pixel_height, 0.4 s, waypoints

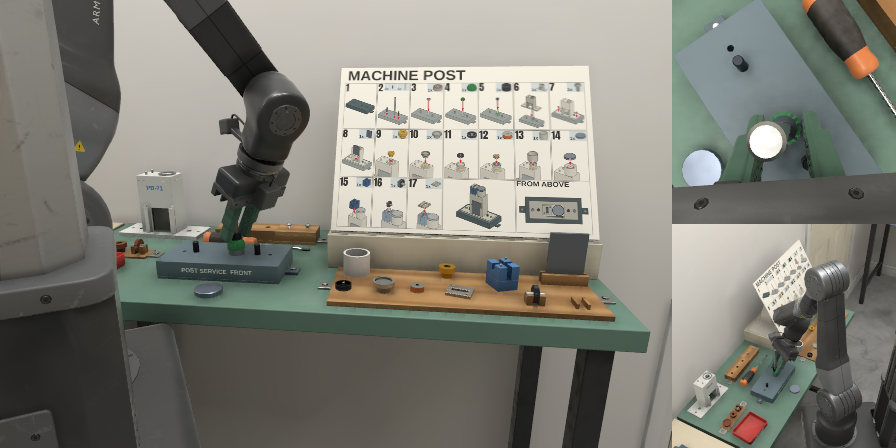R -164 233 752, -37 88 29, 61 0 79, 28. Camera 303, 0 28 96, 100 1 0

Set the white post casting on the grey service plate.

R225158185497495495500
